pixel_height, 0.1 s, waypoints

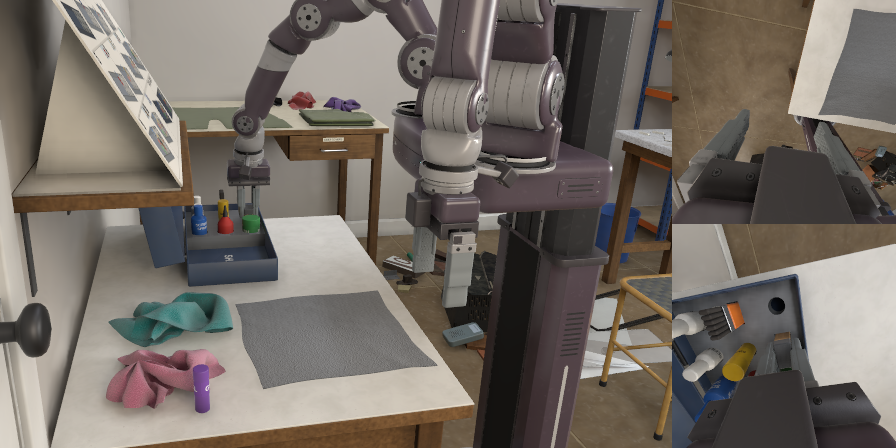R -192 512 1467, -3 99 10, 97 1 23, 22. L 143 352 763, 0 100 0, -24 0 97, 94. Base. Camera 574, 1 35 94, 100 -3 0

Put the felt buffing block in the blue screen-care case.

R247209061500500500507 L437278222501501500500 B500500500
